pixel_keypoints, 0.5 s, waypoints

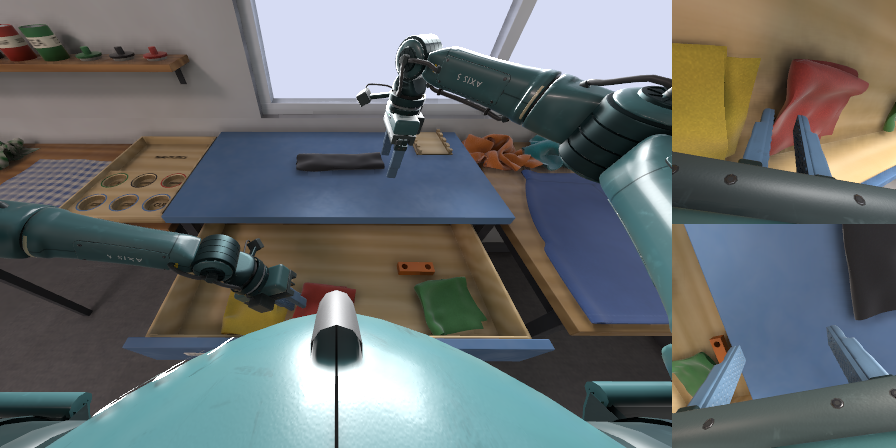R 129 -154 549, -7 66 75, 0 -75 66, 85. L -90 177 499, 49 58 64, 87 -32 -38, 22. Base. Head 0 49. Camera 1211, 0 -66 -75

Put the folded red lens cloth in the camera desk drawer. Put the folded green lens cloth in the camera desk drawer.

R566329501 L421539418468582441442587450
